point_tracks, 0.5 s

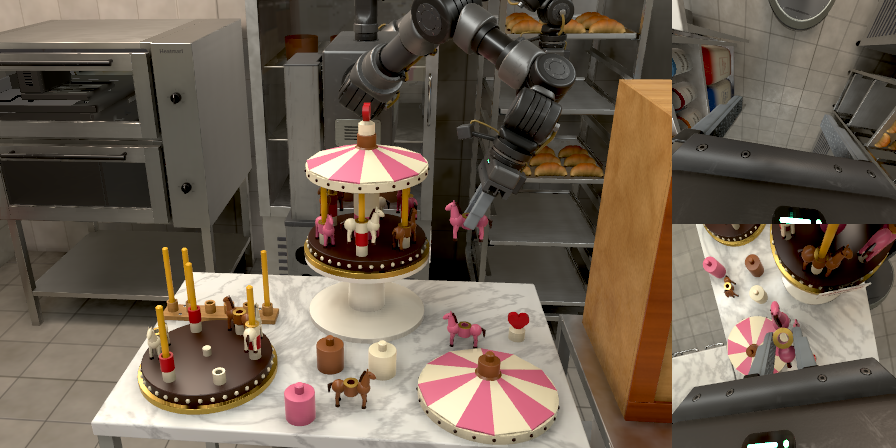R 242 -11 1181, -40 81 42, 13 -41 90, 25. L 552 -343 1730, 2 92 40, 13 -40 91, 110. Base. Camera 755, -2 -92 -40
0: (504.2, 159.7, 1.131)
1: (470.8, 221.8, 1.161)
2: (469.3, 211.9, 1.202)
10: (550.4, 45.8, 1.681)
11: (541.4, 87.2, 1.788)
12: (549.3, 98.2, 1.671)
base: (0.000, 0.000, 0.000)

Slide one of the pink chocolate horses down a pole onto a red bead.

0: (446.9, 174.2, 1.072)
1: (415.1, 240.7, 1.096)
2: (412.4, 230.3, 1.135)
10: (550.3, 45.7, 1.681)
11: (541.3, 87.2, 1.788)
12: (549.2, 98.2, 1.670)
